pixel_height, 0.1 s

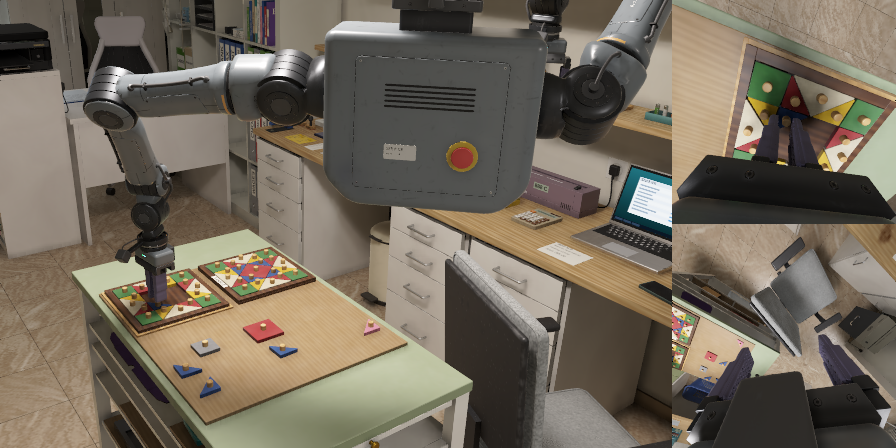R 459 335 1579, 0 100 0, 99 0 -17, 94. L -405 808 1476, 0 100 0, -70 0 71, 18. Base. Camera 866, 1 39 92, 100 -2 0

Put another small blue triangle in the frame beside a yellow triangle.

R536093531 L159295069500500500512 B500500500
